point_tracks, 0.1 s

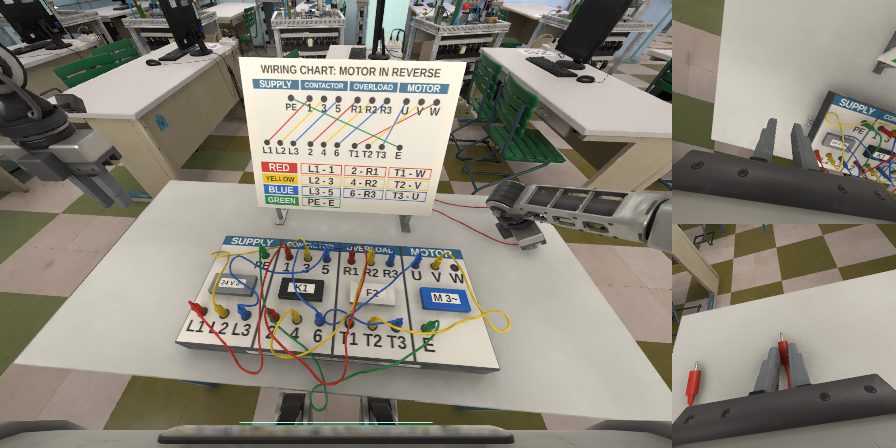R 507 46 587, 69 48 54, -3 77 -64, 14. L -401 -44 405, 0 64 76, 100 -1 1, 21. Base. Head 0 50. Camera 499, 0 -64 -77
0: (516.8, 218.1, 0.522)
1: (525.1, 235.5, 0.598)
2: (531.8, 246.0, 0.576)
10: (48.3, 136.3, 0.313)
11: (124.7, 198.6, 0.405)
12: (101.7, 198.8, 0.405)
base: (0.000, 0.000, 0.000)
head: (0.000, 0.873)

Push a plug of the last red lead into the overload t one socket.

0: (514.9, 219.8, 0.527)
1: (523.7, 237.7, 0.601)
2: (529.8, 247.4, 0.581)
10: (48.9, 136.3, 0.314)
11: (125.1, 198.6, 0.406)
12: (102.1, 198.7, 0.405)
head: (-0.003, 0.872)
